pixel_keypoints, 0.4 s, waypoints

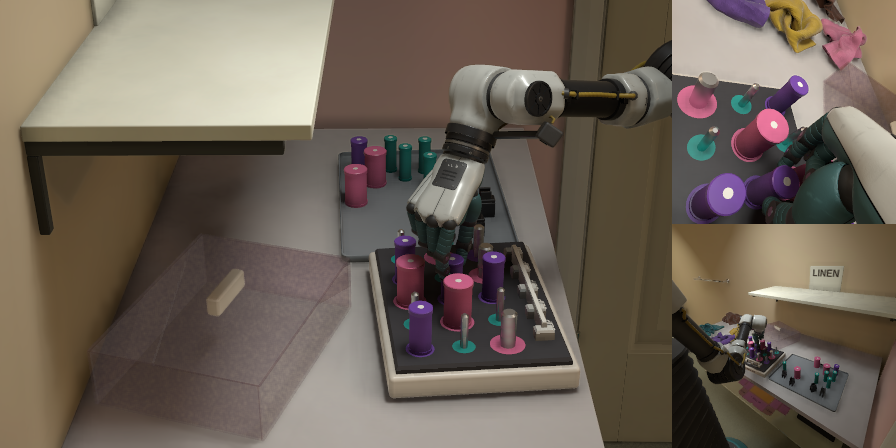R 150 53 1437, 4 88 48, -56 41 -71, 14, tips 14 26 124, 15 66 125, 7 45 63, -10 43 56, -22 42 51. Base. Camera 826, -3 -88 -47

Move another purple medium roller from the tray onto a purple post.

R616437500622551502607571499t500495500i500505500m500499503r500499502l500499502 B500500500
